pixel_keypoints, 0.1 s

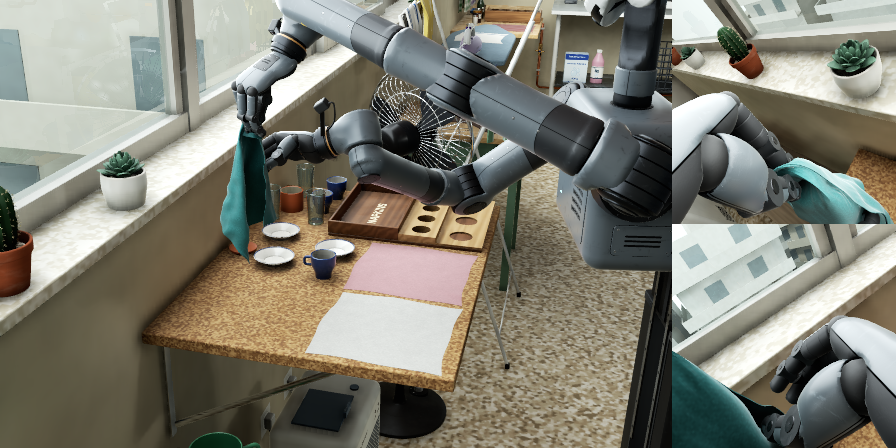R -159 -108 1562, -79 58 -17, -43 -35 83, 21, tips 17 28 124, 25 65 125, 6 65 124, -14 66 121. L -150 -176 1458, -7 89 44, 74 -25 62, 0, tips 16 -40 124, 24 -50 125, 6 -45 123, -13 -48 121. Base. Camera 794, 0 -92 -39

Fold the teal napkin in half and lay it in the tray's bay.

R466362502420420501411410504t500500500i500500500m500500500r500500500 L418255500421351500412354500t506465482i498521490m500508495r500500500
